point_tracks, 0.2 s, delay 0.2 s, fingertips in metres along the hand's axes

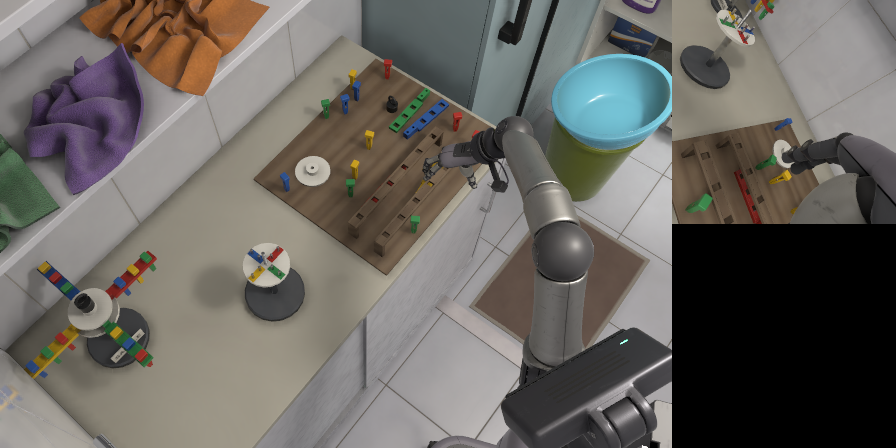R 239 -93 1419, 4 47 88, -96 -23 17, 81, tips 13 -11 103, 20 89 104, 5 90 105, -8 34 56. Base. Camera 2282, -4 -47 -88
0: (456.1, 145.6, 1.313)
1: (473.0, 183.9, 1.411)
2: (425.7, 173.2, 1.427)
3 thumb: (0.013, -0.011, 0.103)
4 index: (0.020, 0.089, 0.104)
5 middle: (0.005, 0.090, 0.105)
6 ring: (-0.008, 0.034, 0.056)
base: (0.000, 0.000, 0.000)

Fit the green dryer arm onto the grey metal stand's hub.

0: (456.5, 146.0, 1.312)
1: (473.4, 184.1, 1.410)
2: (426.0, 173.5, 1.426)
3 thumb: (0.013, -0.010, 0.103)
6 ring: (-0.008, 0.034, 0.055)
base: (0.022, -0.039, -0.062)
